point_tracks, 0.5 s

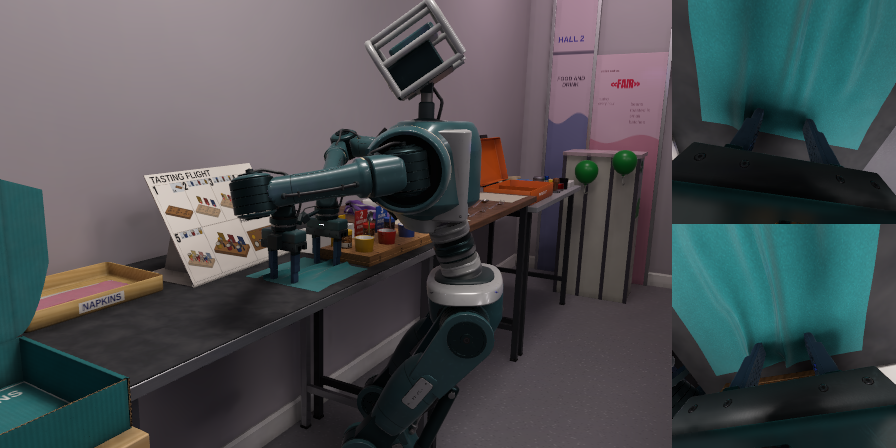R -26 102 1623, -1 98 19, -83 -11 54, 55. L -131 132 1469, 0 98 19, 83 11 -55, 56. Base. Camera 1263, 0 -98 -19
0: (325.8, 217.5, 1.600)
1: (336.9, 261.7, 1.602)
2: (314.7, 257.7, 1.643)
10: (282.6, 228.6, 1.446)
11: (295.1, 277.6, 1.448)
12: (271.8, 272.7, 1.490)
base: (0.000, 0.000, 0.000)

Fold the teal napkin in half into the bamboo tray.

0: (326.5, 214.6, 1.598)
1: (337.7, 258.9, 1.601)
2: (315.4, 255.0, 1.642)
10: (282.8, 225.3, 1.443)
11: (295.4, 274.3, 1.445)
12: (272.0, 269.6, 1.487)
